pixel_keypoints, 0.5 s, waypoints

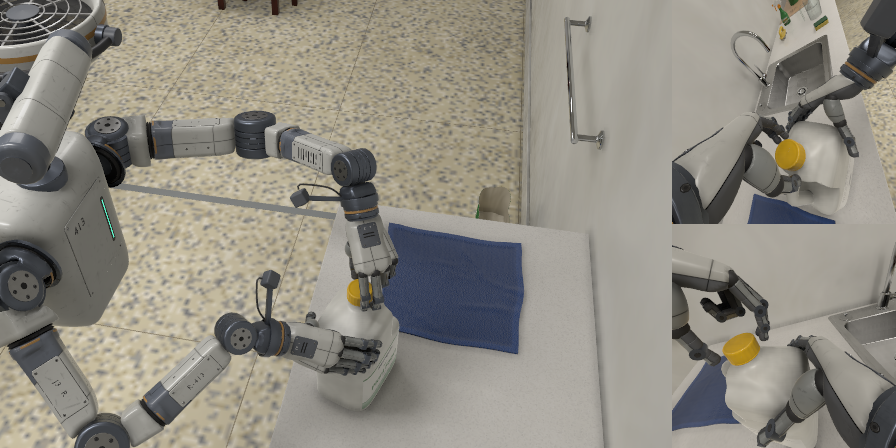R 16 196 1276, 46 -3 89, 84 35 -42, 96, tips 15 -25 117, 21 114 119, 4 115 119, -13 113 118, -28 109 99. L 46 115 1252, 0 71 71, -30 -68 67, 58, tips 15 -10 124, 23 -83 125, 6 -83 125, -10 -40 66, -22 -39 60. Camera 1234, 0 -71 -71

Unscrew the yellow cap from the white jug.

R476676500483641499534677501t501529508i500480509m500486506r500493503l500493504 L527526500517569501532621499t500500500i500500500m500500500r500500500l500500499
